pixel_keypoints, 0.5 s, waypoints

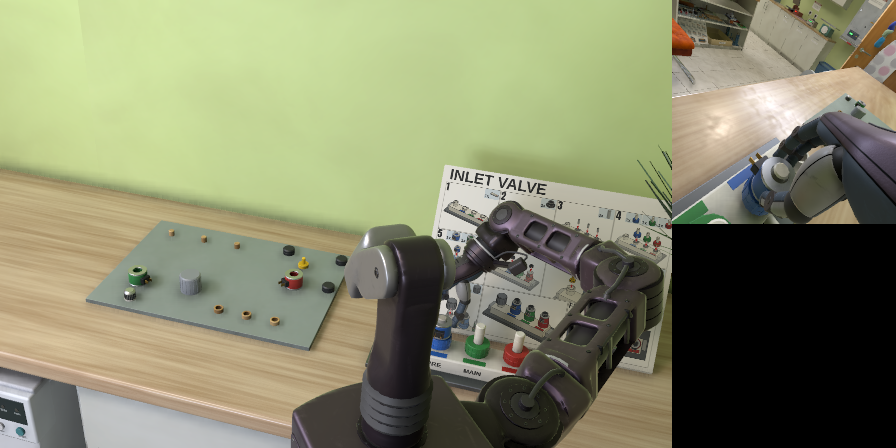R 179 164 1289, -11 95 29, -99 -7 -13, 29, tips 12 18 104, 20 59 105, 5 60 105, -8 36 47, -18 35 43. Base. Camera 877, 5 -86 -51

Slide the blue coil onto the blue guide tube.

R615542500622643500587640499t500491500i500509500m500509500r500500501l500500501 B500500500
